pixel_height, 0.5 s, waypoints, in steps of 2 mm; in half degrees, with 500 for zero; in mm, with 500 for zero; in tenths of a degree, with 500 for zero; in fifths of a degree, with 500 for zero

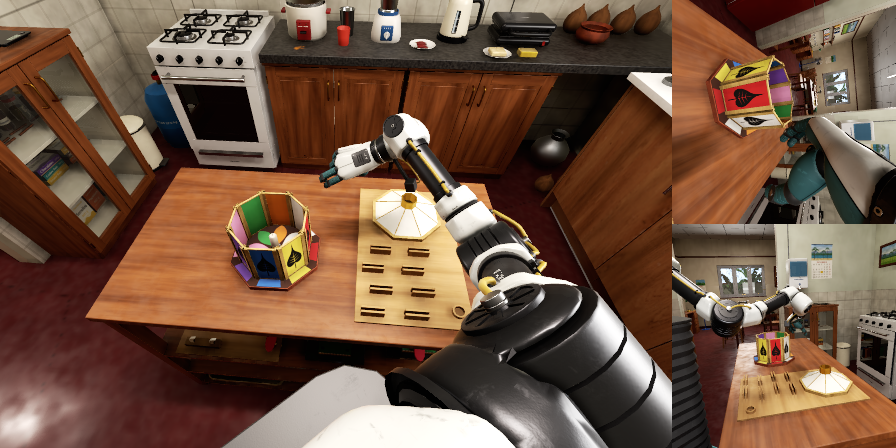R 10 541 609, -33 80 50, -89 -9 -45, 68, tips 15 5 124, 24 88 126, 6 88 125, -10 41 66, -21 40 59. Base. Head -35 50. Camera 1542, 0 77 64, 100 0 0

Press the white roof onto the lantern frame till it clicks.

R410171496480556485500t501500500i501500500m500500500r500500500l500499501 B500500500
